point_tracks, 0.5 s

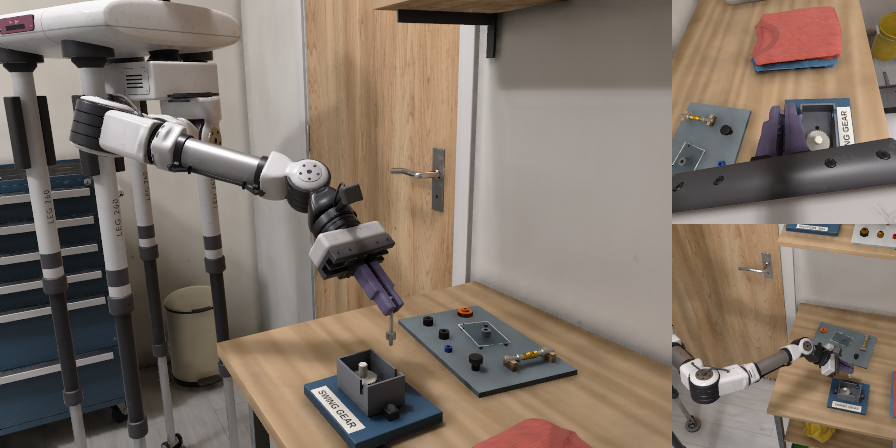R 72 106 720, 51 73 -44, -77 17 -61, 5. Base. Camera 428, -3 -97 -25
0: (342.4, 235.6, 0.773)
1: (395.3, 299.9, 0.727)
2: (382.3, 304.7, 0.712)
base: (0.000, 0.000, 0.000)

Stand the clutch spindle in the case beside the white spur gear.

0: (333.0, 243.4, 0.753)
1: (384.4, 311.0, 0.704)
2: (373.0, 315.1, 0.692)
